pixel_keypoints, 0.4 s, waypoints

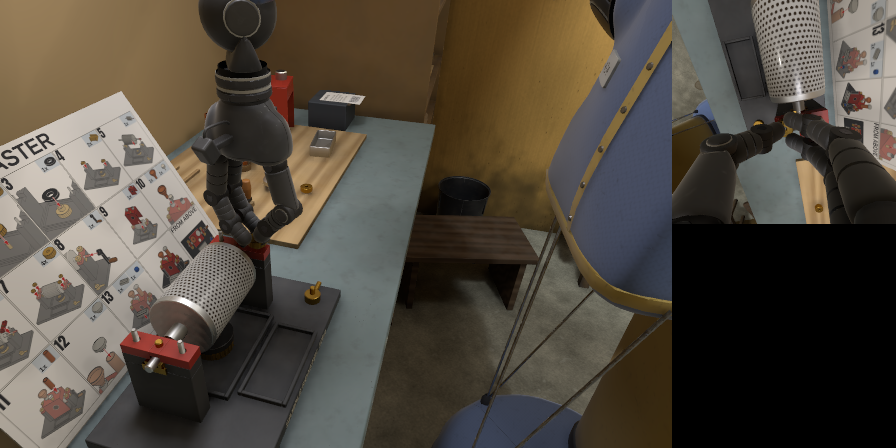R -105 7 612, -3 84 55, -87 -29 40, 0, tips 0 -10 173, 15 8 176, -15 13 177. Camera 1293, 3 -84 -55

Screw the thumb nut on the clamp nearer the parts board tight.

R413383501421516494418503508t500515493i500487494m500484493
